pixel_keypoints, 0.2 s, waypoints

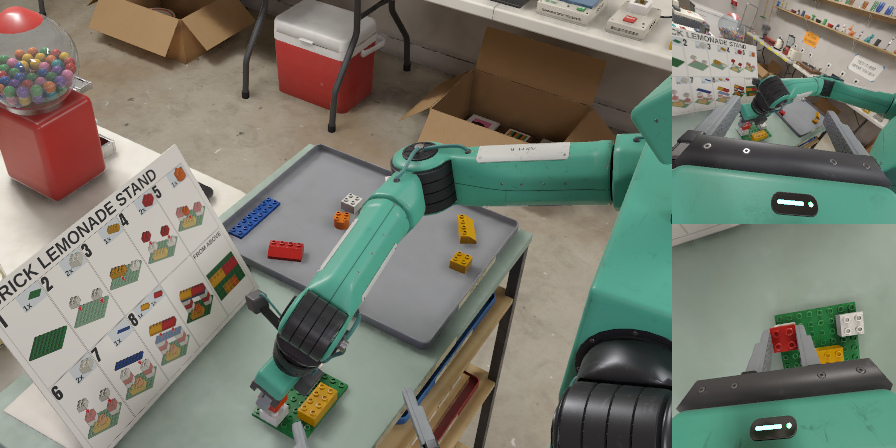R -95 252 1192, -32 58 75, 55 -54 64, 30. L 20 205 840, -21 -58 79, 95 -30 4, 110. Camera 1029, 1 -76 -65

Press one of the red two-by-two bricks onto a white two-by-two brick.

R459696500433756509441743492 L548897500577760500459817500
